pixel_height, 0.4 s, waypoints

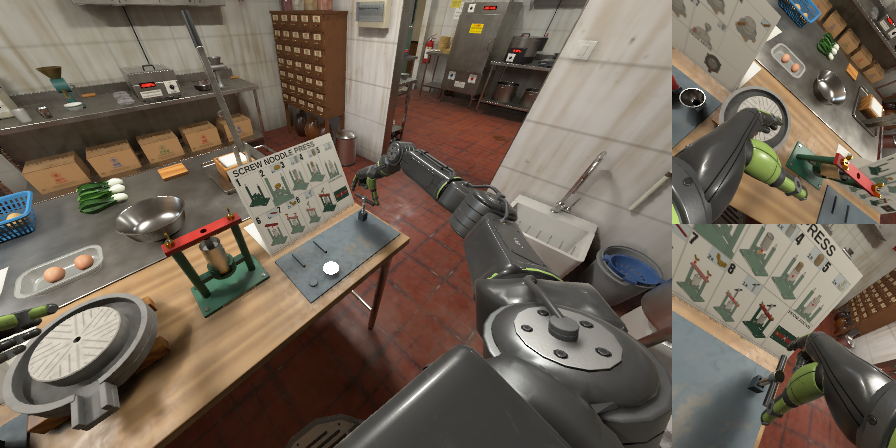R 104 491 685, -1 100 1, -67 -2 75, 72, tips 15 -12 123, 16 106 123, 7 44 74, -10 40 66, -22 39 59. L -455 337 161, 42 46 78, 84 -51 -15, 96, tips 15 12 123, 21 -106 124, 4 -106 125, -13 -107 122, -28 -104 102. Base. Camera 607, 0 68 73, 100 0 0

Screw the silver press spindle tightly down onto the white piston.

R363197104500500500501t500499500i500500500m500500500r500500500l500500499 L034314270
